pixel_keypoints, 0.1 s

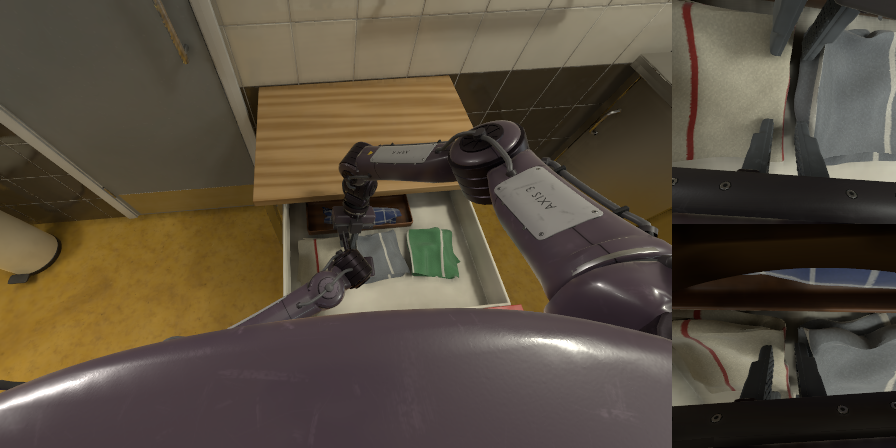R 34 53 822, -13 74 66, 98 -1 20, 20. L 40 127 782, 3 16 99, 99 -13 -1, 20. Base. Camera 783, 0 -47 -88

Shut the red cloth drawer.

R519475489 L516563486522562488508565488 B500500500
